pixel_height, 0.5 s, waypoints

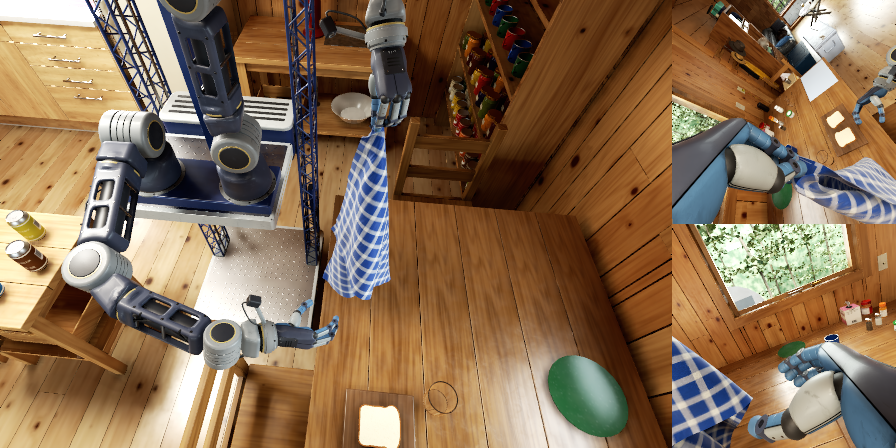R -14 745 298, 54 34 77, 82 0 -58, 56, tips 12 5 104, 17 73 105, 4 73 105, -11 74 102. L 86 379 494, 0 100 0, -25 0 97, 0, tips 19 -35 104, 18 -44 106, 4 -35 103, -10 -39 103. Camera 1116, 2 81 59, 100 -2 0

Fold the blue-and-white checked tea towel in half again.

R320312372500500500501t500499500i500500500m500500500r500500500 L379122737t500463473i495530482m501508494r500499500
